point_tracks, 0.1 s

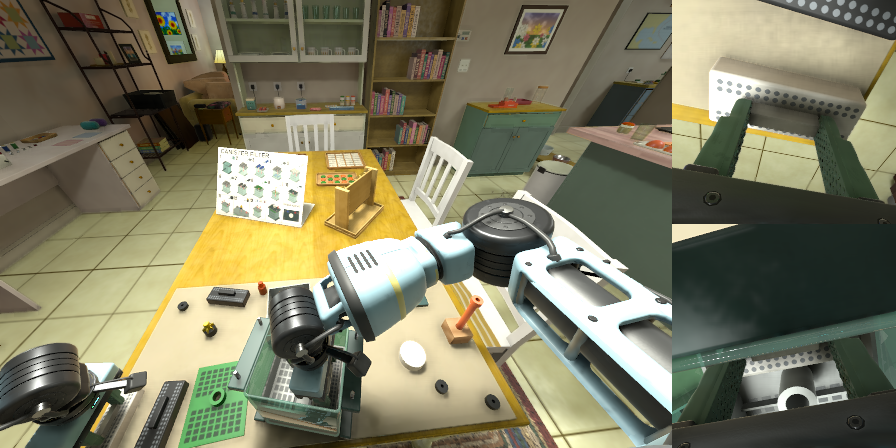R -17 298 436, 19 78 59, -15 62 -77, 62. L -446 379 434, -19 78 60, 9 62 -78, 49. Base. Camera 618, 0 -78 -62
0: (310.7, 348.6, 0.364)
1: (329.9, 353.8, 0.467)
2: (322.2, 402.5, 0.404)
10: (73.2, 399.3, 0.363)
11: (91.1, 443.1, 0.407)
12: (116.7, 396.6, 0.461)
base: (0.000, 0.000, 0.000)

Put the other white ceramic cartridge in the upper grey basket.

0: (310.3, 346.2, 0.359)
1: (329.8, 352.0, 0.462)
2: (322.0, 401.1, 0.398)
10: (68.4, 397.2, 0.356)
11: (89.1, 438.3, 0.404)
12: (111.8, 397.9, 0.451)
